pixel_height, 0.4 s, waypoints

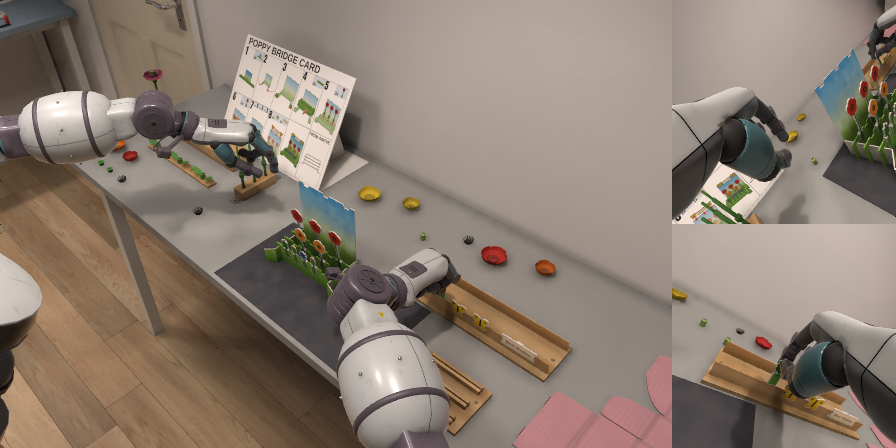R 157 855 810, 37 89 28, 71 -46 52, 0, tips 27 77 141, 30 90 156, 9 55 93. L -212 771 1121, 37 93 7, -91 38 -16, 0, tips 24 -60 149, 30 -96 155, 8 -54 93. Base. Camera 922, -3 64 77, 100 4 0

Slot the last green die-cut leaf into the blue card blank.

R406284096501499499501t501497500i500497499m500500499 L256171151t500499500i500500500m500500500 B500500500
